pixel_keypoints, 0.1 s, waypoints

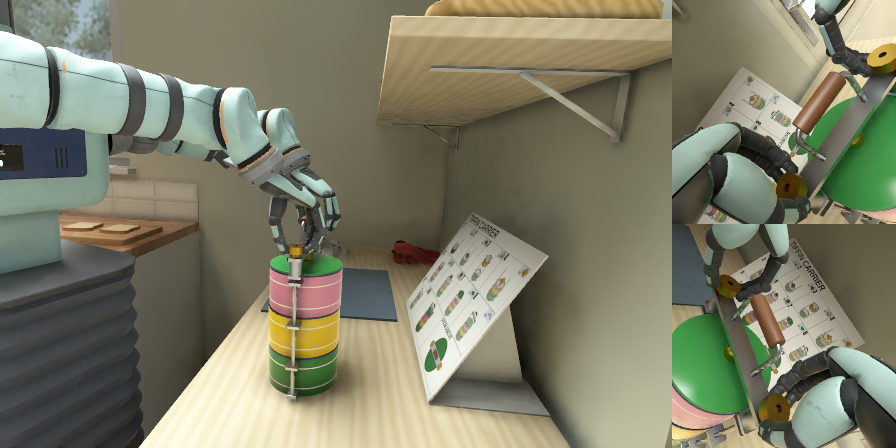R -62 34 559, -5 98 19, 93 -2 37, 19, tips 12 25 104, 20 57 105, 5 56 105. L -40 8 700, -6 98 20, -94 -12 32, 20, tips 13 -24 104, 20 -56 105, 5 -57 105. Base. Camera 1259, 4 -98 -19

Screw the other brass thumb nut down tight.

R460410501451529520466533483t501511496i499492498m500494498 L481409504475503506482506498t503473488i499513496m500515494 B500500499
